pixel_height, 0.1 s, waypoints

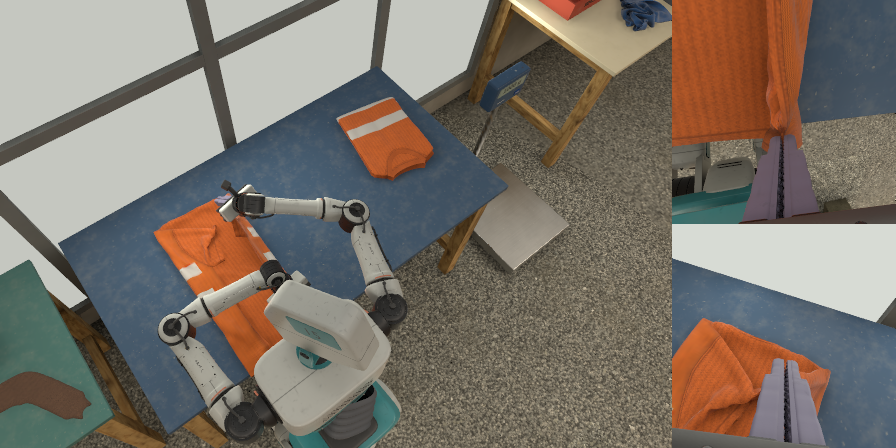R -349 1490 921, -56 69 46, 64 0 77, 2. L -53 1595 570, 35 93 -12, 69 -16 71, 2. Base. Camera 1684, 2 87 49, 100 -3 0

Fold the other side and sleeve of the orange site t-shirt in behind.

R203214174500499500498 L299318079505507501499 B500500500
